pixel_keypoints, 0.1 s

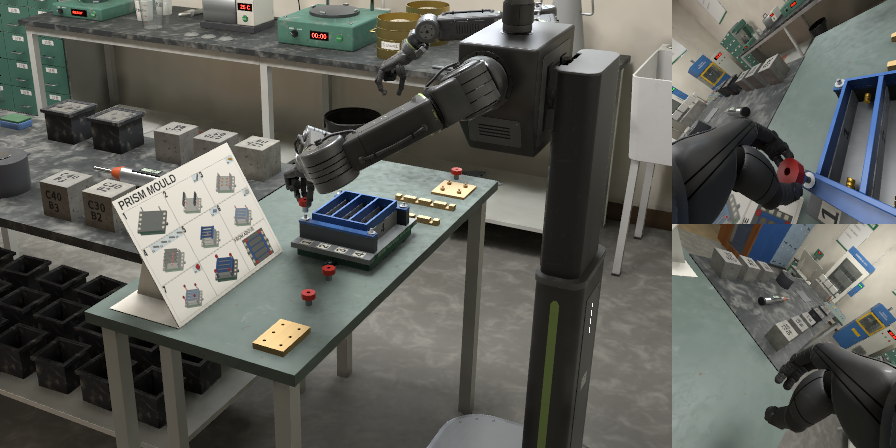R 155 -370 2613, 2 91 40, -97 -8 22, 27, tips 12 19 105, 20 59 105, 5 60 105, -8 34 55, -18 33 50. L -75 -59 2272, 1 91 41, 45 36 -82, 25, tips 12 -19 104, 20 -57 105, 5 -57 105, -8 -36 47, -18 -35 43. Base. Camera 1815, -1 -91 -41

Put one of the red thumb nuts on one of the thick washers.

R554238500563302500545300500t500500500m500501500r500500500l500500499 L468396501471468504466462498t500489498i499505499m501506498r500500500l501501501 B500500500
